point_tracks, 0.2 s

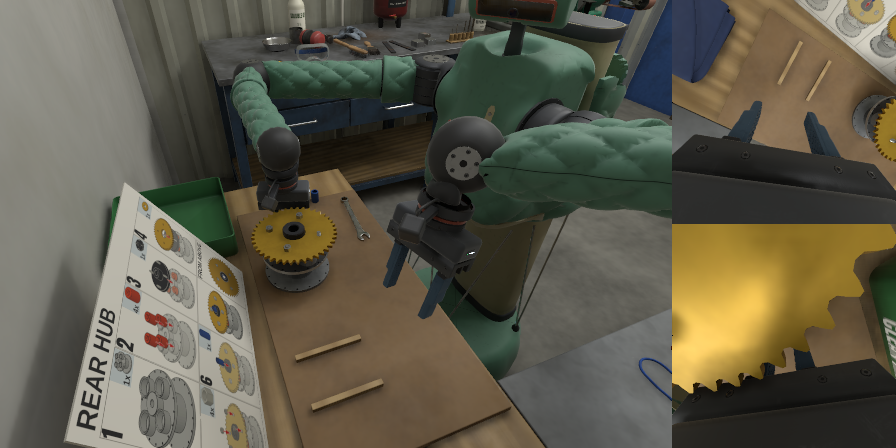R -113 11 914, 1 77 63, -100 3 -2, 22. L 103 98 551, -23 86 46, -60 -50 62, 60. Camera 616, -1 -77 -63
0: (281.9, 184.9, 0.838)
1: (296.0, 227.4, 0.915)
2: (277.9, 228.0, 0.914)
10: (437.8, 219.3, 0.496)
11: (388.1, 275.7, 0.576)
12: (428.9, 310.4, 0.526)

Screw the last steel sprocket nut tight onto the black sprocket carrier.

0: (282.0, 186.4, 0.842)
1: (296.0, 228.7, 0.918)
2: (278.0, 229.3, 0.917)
10: (438.0, 218.7, 0.496)
11: (388.2, 275.2, 0.576)
12: (428.9, 309.9, 0.526)
